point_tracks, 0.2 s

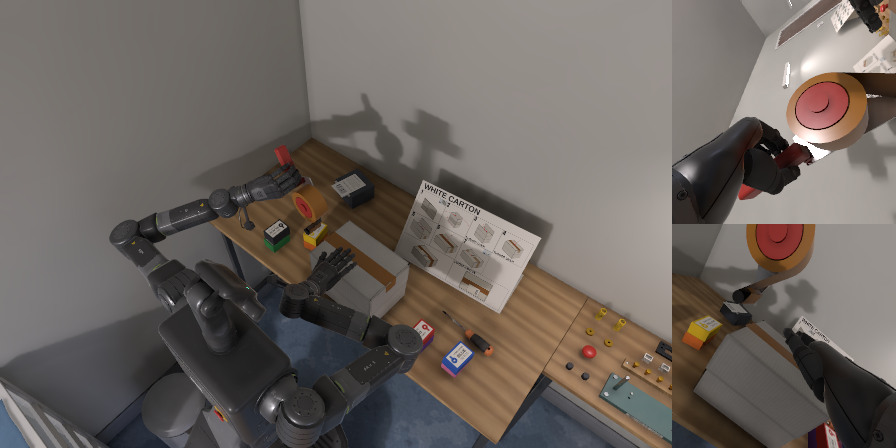R -20 170 1479, 26 31 91, 52 -84 14, 29, tips 56 104 74, 27 144 97, 4 153 103, -18 145 98, -40 124 84. L -125 -145 1432, 68 -60 43, -64 -19 74, 16, tips 22 -29 125, 22 -61 126, 4 -60 124, -12 -59 121, -28 -58 110. Base. Camera 2273, -3 -62 -78
0: (317.1, 269.9, 1.369)
1: (324.3, 285.6, 1.475)
2: (332.7, 271.8, 1.482)
3: (0.056, 0.104, 0.074)
4: (0.027, 0.144, 0.097)
5: (0.004, 0.153, 0.103)
6: (-0.018, 0.145, 0.098)
7: (-0.040, 0.124, 0.084)
10: (262.8, 197.4, 1.381)
11: (289.3, 173.2, 1.446)
12: (296.3, 174.7, 1.419)
13: (0.022, -0.029, 0.125)
14: (0.022, -0.061, 0.126)
15: (0.004, -0.060, 0.124)
16: (-0.012, -0.059, 0.121)
17: (-0.028, -0.058, 0.110)
base: (0.000, 0.000, 0.000)

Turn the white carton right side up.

0: (317.0, 269.2, 1.366)
1: (324.3, 285.0, 1.472)
2: (332.7, 271.1, 1.479)
4: (0.027, 0.143, 0.098)
5: (0.004, 0.153, 0.102)
6: (-0.017, 0.145, 0.098)
10: (262.2, 197.6, 1.377)
11: (290.2, 173.4, 1.435)
12: (294.2, 174.2, 1.420)
13: (0.019, -0.059, 0.113)
14: (0.021, -0.047, 0.120)
15: (0.004, -0.053, 0.122)
16: (-0.012, -0.055, 0.119)
17: (-0.027, -0.058, 0.109)
base: (0.000, 0.000, -0.001)
